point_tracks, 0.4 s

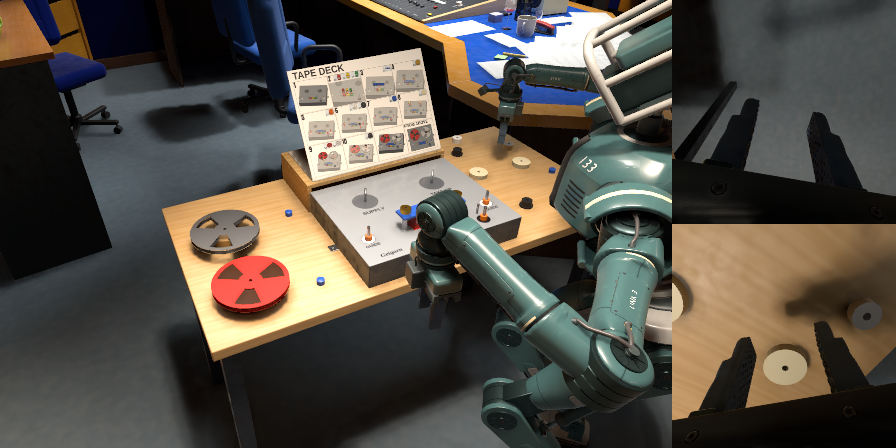R 530 -282 1654, 2 81 58, 35 -55 75, 50. L 163 153 907, 2 81 59, 24 57 -79, 41. Base. Camera 838, -2 -81 -59
0: (508.0, 98.6, 1.583)
1: (500.2, 139.2, 1.627)
2: (502.7, 129.9, 1.680)
10: (435.0, 258.0, 0.836)
11: (435.2, 323.5, 0.883)
12: (421.9, 298.8, 0.931)
base: (0.000, 0.000, 0.000)

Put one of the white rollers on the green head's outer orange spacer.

0: (516.3, 94.5, 1.645)
1: (508.5, 133.7, 1.689)
2: (510.8, 124.9, 1.742)
10: (435.0, 258.0, 0.836)
11: (435.2, 323.6, 0.883)
12: (421.8, 298.9, 0.931)
